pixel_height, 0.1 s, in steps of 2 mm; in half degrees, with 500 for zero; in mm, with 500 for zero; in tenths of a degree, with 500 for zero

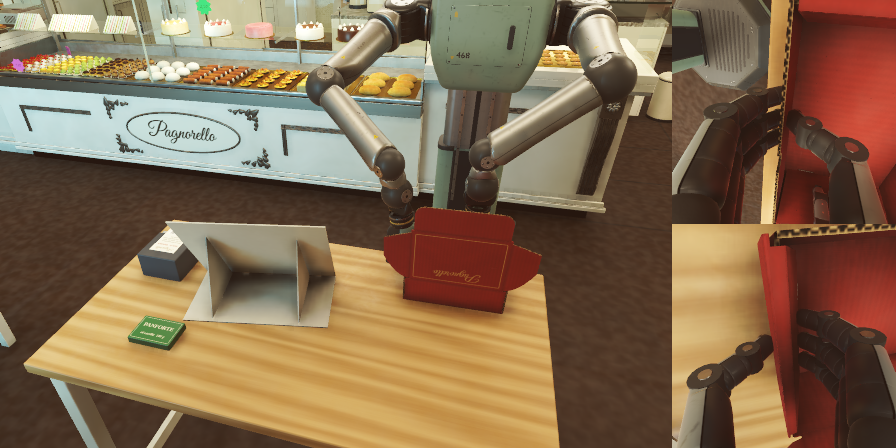R 173 805 989, 19 98 -5, 95 -20 -25, 18, tips 0 -17 143, 23 19 146, 0 19 146, -23 19 146. L 336 787 1028, 4 99 16, -25 17 -95, 0, tips 0 9 144, 23 -5 146, 0 -5 146, -23 -5 146. Base. Camera 1642, -2 55 83, 100 3 0

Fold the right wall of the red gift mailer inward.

R409270416498500493485t500510497i500493498m500491497r500491497 L469254425500500500500t500477488i500516492m500515493r500516492 B500500500
